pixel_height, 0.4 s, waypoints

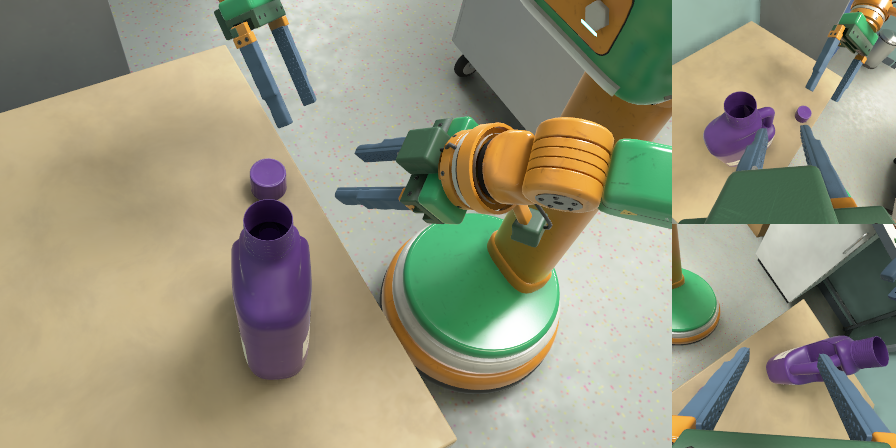R -17 574 513, 42 70 -57, -31 -48 -82, 80. L 51 496 357, -56 70 45, 40 -25 88, 38. Camera 834, 5 85 52, 100 -6 0

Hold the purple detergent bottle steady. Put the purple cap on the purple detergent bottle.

R295133196492559464500 L338173287513489549500
